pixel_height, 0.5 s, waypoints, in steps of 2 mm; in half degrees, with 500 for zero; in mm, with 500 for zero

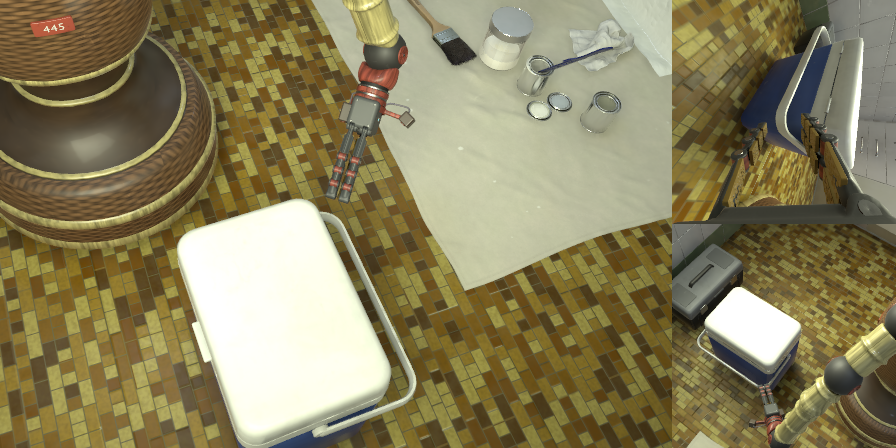R 111 1079 707, -24 57 -78, -23 -82 -52, 56. Camera 1340, 8 86 50, 100 -9 0

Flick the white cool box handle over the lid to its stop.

R341192129501499501500
